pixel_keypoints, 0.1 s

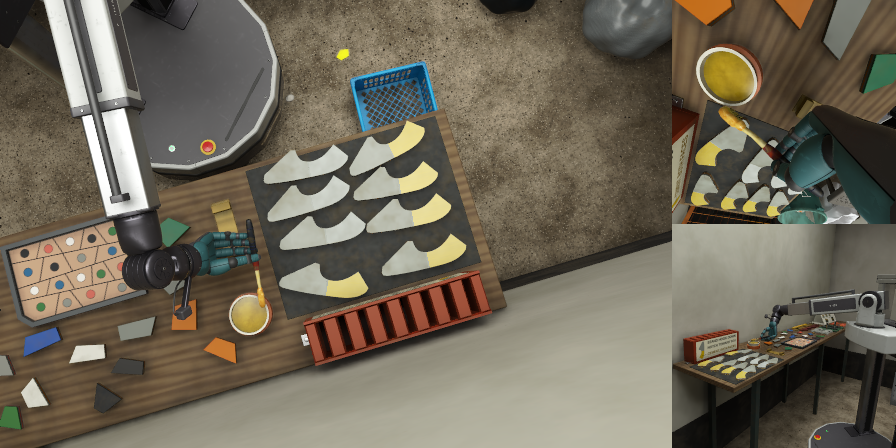R -166 66 1244, 94 -10 31, -32 -8 94, 6, tips 15 37 122, 21 58 122, 4 56 123, -13 54 119, -28 55 107. Base. Camera 2144, 0 -9 -100

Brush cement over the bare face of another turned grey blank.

R373532505433521508432520503t501516493i500493498m500495498r500498500l500500500 B500500500
